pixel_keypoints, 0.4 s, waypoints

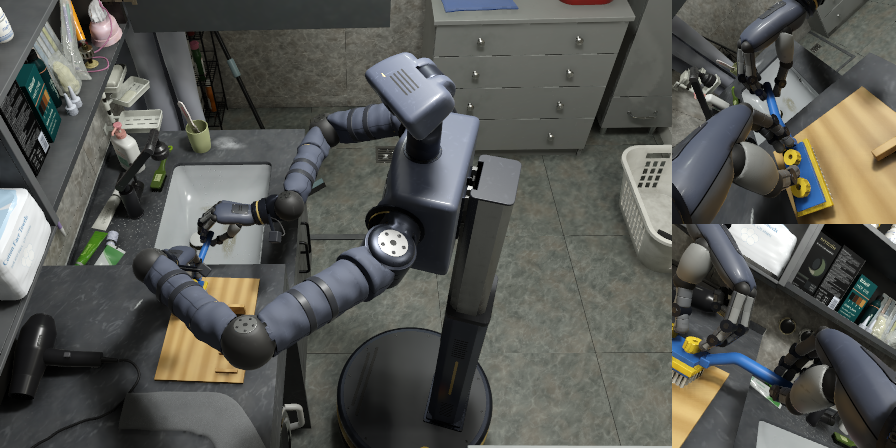R -314 38 1585, -61 60 51, -79 -44 -43, 11, tips 15 33 125, 21 59 125, 4 59 125, -13 57 122, -28 56 110. L -339 133 1508, 4 65 76, -12 76 -64, 23, tips 15 -27 124, 24 -66 125, 6 -66 125, -10 -40 66, -21 -39 60. Base. Camera 2323, -3 -64 -77

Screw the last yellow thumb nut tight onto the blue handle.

R399477500377524499370519502t501519494i499486495m499498499r500497499l500500500 L345536500361593500352571501t500500500i500500500m500499499r500500500l500500500 B500500500
